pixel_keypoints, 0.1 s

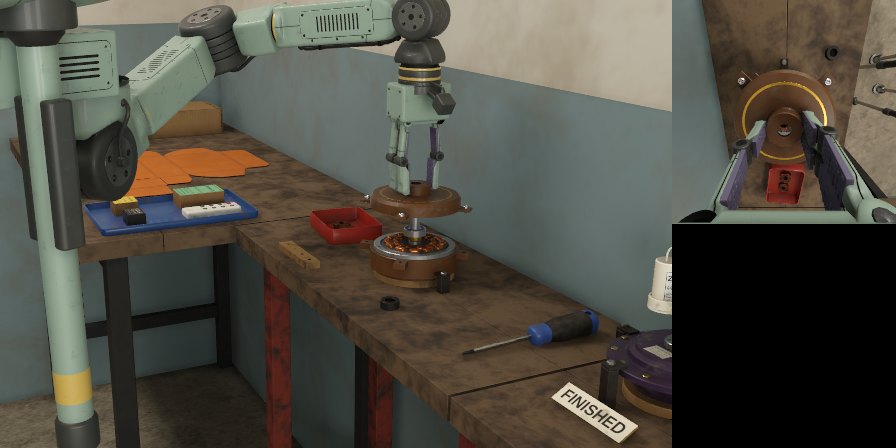R 124 -70 1386, 0 96 28, -91 12 -41, 44. Base. Camera 1282, 0 -96 -28

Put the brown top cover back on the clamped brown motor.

R581335504594446502564451505 B500500500
